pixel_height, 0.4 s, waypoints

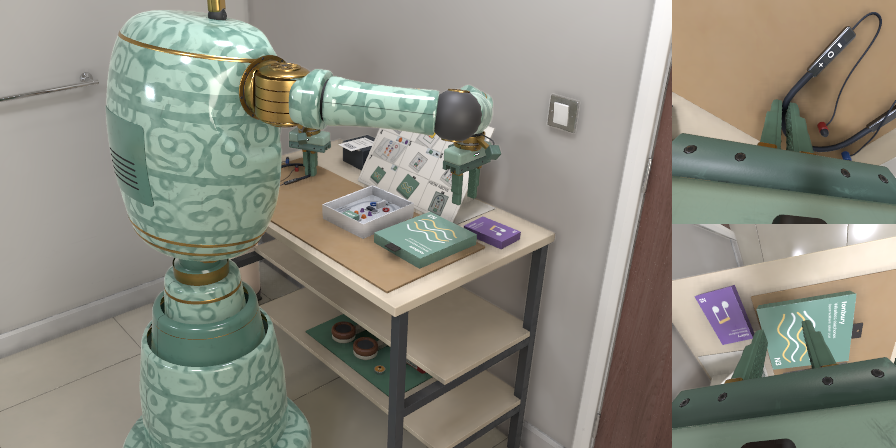R 286 693 1498, 0 100 -1, -75 0 -66, 43. L -79 821 1952, 1 100 1, -91 0 42, 7. Base. Camera 844, 0 45 89, 100 1 0

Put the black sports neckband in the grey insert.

L310164042500500500498
